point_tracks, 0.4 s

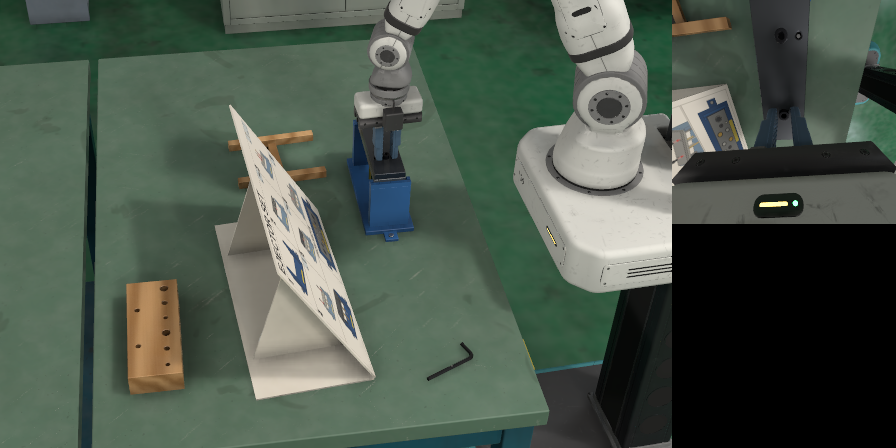R 89 -130 1998, -1 75 66, 98 -13 16, 17. Base. Camera 2195, 1 -75 -66
0: (387.6, 94.7, 1.919)
1: (375.0, 151.5, 1.995)
2: (395.1, 149.0, 2.001)
base: (0.000, 0.000, 0.000)

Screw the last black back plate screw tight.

0: (387.6, 94.8, 1.919)
1: (379.5, 151.0, 1.997)
2: (390.5, 149.6, 2.000)
